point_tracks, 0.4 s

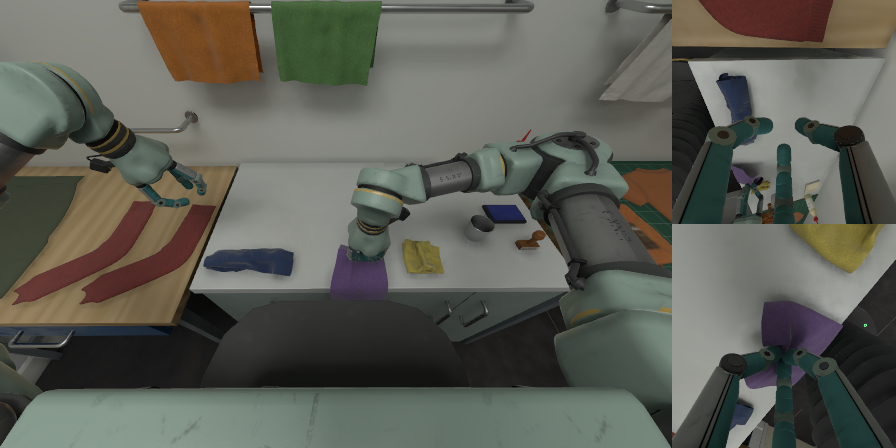R 68 77 557, 0 53 85, 1 85 -53, 1, tips 0 -12 147, 4 4 147, -6 4 147. L -333 -74 509, 18 39 91, -52 -74 42, 30, tips 0 23 147, 20 -12 147, -20 -12 147. Base. Head 0 52. Camera 973, 0 -62 -79
0: (368.8, 229.7, 0.455)
1: (362.2, 250.2, 0.563)
2: (362.9, 257.8, 0.552)
3: (0.000, -0.012, 0.147)
4: (0.004, 0.004, 0.147)
5: (-0.006, 0.004, 0.147)
10: (137.1, 155.9, 0.401)
11: (186.0, 183.2, 0.520)
12: (191.5, 198.3, 0.499)
13: (0.000, 0.023, 0.147)
14: (0.020, -0.012, 0.147)
15: (-0.020, -0.012, 0.147)
base: (0.000, 0.000, 0.000)
head: (-0.002, 0.902)

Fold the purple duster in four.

0: (368.1, 225.8, 0.462)
1: (361.4, 243.2, 0.574)
2: (362.4, 255.2, 0.558)
3: (0.000, 0.006, 0.138)
4: (-0.017, -0.009, 0.131)
5: (0.016, -0.009, 0.131)
10: (137.0, 155.9, 0.400)
11: (186.0, 183.3, 0.520)
12: (191.5, 198.2, 0.499)
